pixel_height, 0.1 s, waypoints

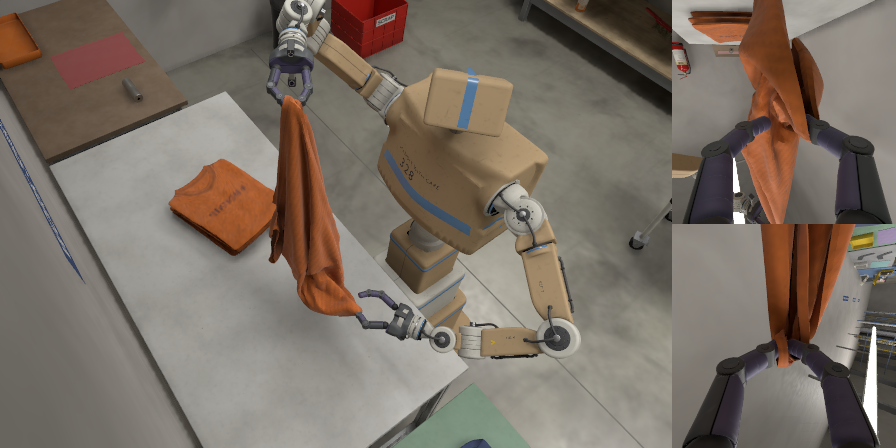R -73 729 809, 0 14 -99, 100 0 0, 0, tips 0 -7 147, 0 9 148. L 99 1278 652, -88 9 47, -47 0 -88, 28, tips 0 23 146, 0 -22 146. Base. Camera 1558, 2 82 58, 100 -3 0

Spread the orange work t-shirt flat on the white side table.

R288102829500500500500t500535476i500452461 L359302280501500500495t500497500i500503500 B500501500
